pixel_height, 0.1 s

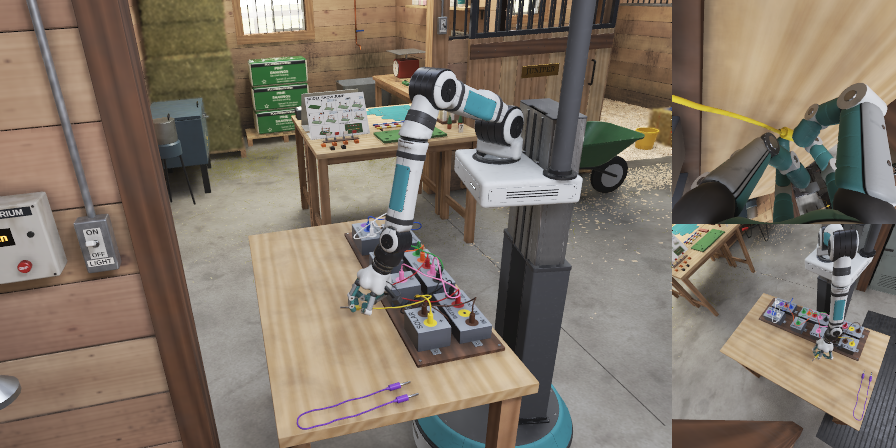R 28 849 1239, -41 91 8, -87 -41 28, 30, tips 0 28 100, 26 -8 109, 13 15 149, -13 15 148, -26 -8 108. Base. Camera 891, -2 42 91, 100 5 0

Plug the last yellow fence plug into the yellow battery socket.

R359293089493487498485t500500500i500500500m495499499r504499499l500500500 B500500500
